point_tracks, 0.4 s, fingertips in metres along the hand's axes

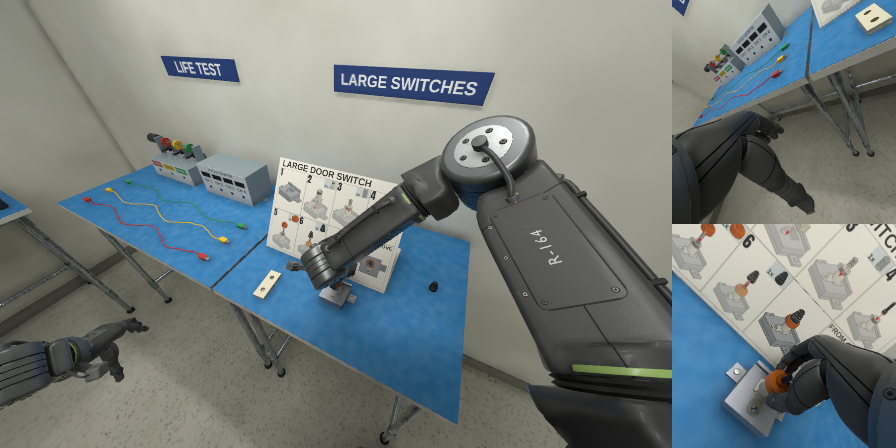R 4 149 599, 0 76 65, 38 -60 70, 29, tips 12 17 105, 19 60 106, 5 58 105, -8 35 47, -18 35 43. L -448 278 491, 1 76 65, 17 64 -75, 81, tips 13 10 103, 18 -89 104, 3 -90 105, -11 -90 102, -24 -88 86. Base. Head -10 40. Camera 565, -1 -76 -65
0: (336.4, 247.8, 0.521)
1: (332.7, 286.0, 0.582)
2: (339.8, 271.7, 0.616)
3 thumb: (0.012, 0.017, 0.105)
4 index: (0.019, 0.060, 0.106)
5 middle: (0.005, 0.058, 0.105)
6 ring: (-0.008, 0.035, 0.047)
7 little: (-0.018, 0.035, 0.043)
10: (91.7, 324.2, 0.414)
11: (117.9, 376.2, 0.454)
12: (141.6, 327.1, 0.529)
13 thumb: (0.013, 0.010, 0.103)
14 index: (0.018, -0.089, 0.104)
15 middle: (0.003, -0.090, 0.105)
16 ring: (-0.011, -0.090, 0.102)
17 little: (-0.024, -0.088, 0.086)
base: (0.000, 0.000, 0.000)
head: (-0.173, 0.698)

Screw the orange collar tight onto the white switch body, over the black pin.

0: (336.1, 247.9, 0.520)
1: (341.5, 285.8, 0.581)
2: (330.9, 272.3, 0.614)
4 index: (0.020, 0.061, 0.106)
5 middle: (0.005, 0.060, 0.105)
6 ring: (-0.008, 0.035, 0.049)
7 little: (-0.018, 0.035, 0.044)
10: (92.2, 324.1, 0.414)
11: (118.3, 376.0, 0.454)
12: (141.9, 327.0, 0.529)
head: (-0.174, 0.698)
